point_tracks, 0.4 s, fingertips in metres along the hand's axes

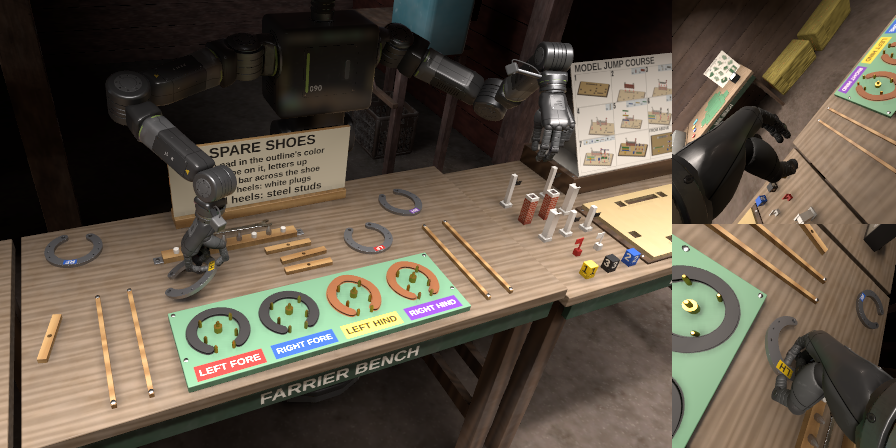R -284 102 1305, 33 69 65, -90 43 0, 7, tips 19 31 107, 18 62 109, 6 45 63, -10 42 56, -22 42 51. L 492 -177 1356, -8 81 59, -6 -59 80, 34, tips 15 -22 125, 23 -71 125, 7 -72 126, -10 -40 66, -21 -39 60. Base. Camera 920, 7 -81 -59
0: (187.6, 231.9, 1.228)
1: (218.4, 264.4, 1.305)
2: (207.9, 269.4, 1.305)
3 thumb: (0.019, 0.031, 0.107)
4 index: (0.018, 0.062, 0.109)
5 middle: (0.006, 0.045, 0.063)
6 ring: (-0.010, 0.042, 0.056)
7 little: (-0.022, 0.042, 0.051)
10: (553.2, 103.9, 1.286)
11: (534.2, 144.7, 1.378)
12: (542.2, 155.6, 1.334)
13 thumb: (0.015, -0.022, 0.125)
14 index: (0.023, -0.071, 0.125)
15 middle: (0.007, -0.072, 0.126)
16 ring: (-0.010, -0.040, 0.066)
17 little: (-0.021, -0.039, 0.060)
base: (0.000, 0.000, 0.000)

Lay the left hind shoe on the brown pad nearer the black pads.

0: (192.7, 212.3, 1.189)
1: (222.5, 245.8, 1.271)
2: (214.7, 250.1, 1.270)
3 thumb: (0.020, 0.055, 0.092)
4 index: (0.023, 0.036, 0.089)
6 ring: (-0.011, 0.042, 0.056)
7 little: (-0.021, 0.041, 0.051)
10: (553.3, 104.3, 1.285)
11: (534.3, 145.0, 1.377)
12: (542.3, 155.9, 1.334)
14 index: (0.023, -0.072, 0.125)
15 middle: (0.007, -0.072, 0.125)
16 ring: (-0.010, -0.040, 0.065)
17 little: (-0.021, -0.039, 0.059)
